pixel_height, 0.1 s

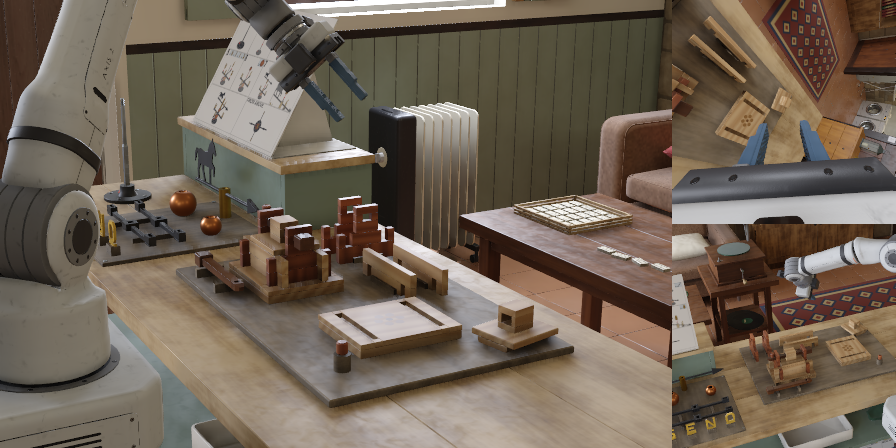R 18 312 1696, 66 72 -22, 70 -70 -16, 40. Camera 646, 0 29 96, 100 0 0

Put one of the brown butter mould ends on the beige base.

R351104322531520508500
